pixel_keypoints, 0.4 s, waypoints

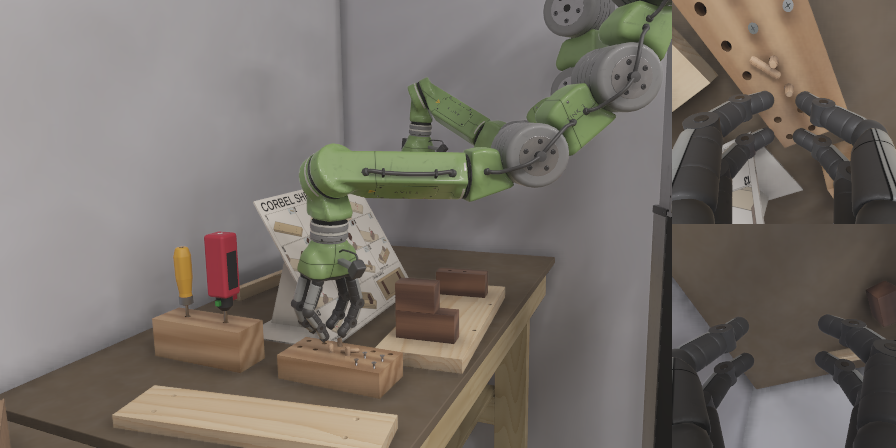R 212 -92 1707, -6 96 27, -70 15 -69, 58, tips 18 -37 147, 18 37 147, -18 37 147, -18 -37 146. L -14 167 1026, -2 97 26, -85 12 -51, 17, tips 19 17 147, 18 -16 147, -18 -16 147, -18 17 147. Base. Camera 420, -4 -98 -17

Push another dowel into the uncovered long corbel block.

R581382500584446498569451502t500501500i500500500m500500500r500501500 L490552500477661499499652502t500501500i500500500m500500500 B500500500
